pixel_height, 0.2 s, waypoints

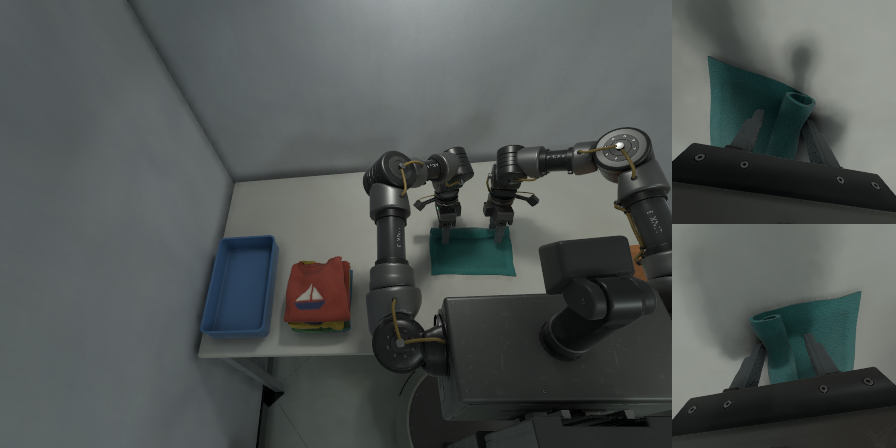R 362 1050 621, -1 95 -31, -3 -31 -95, 55. L 203 1051 633, 0 95 -31, 3 31 95, 55. Base. Camera 1074, -12 83 55, 99 14 0

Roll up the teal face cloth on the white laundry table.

R495231027502500500500 L443231026502500501500 B500500500
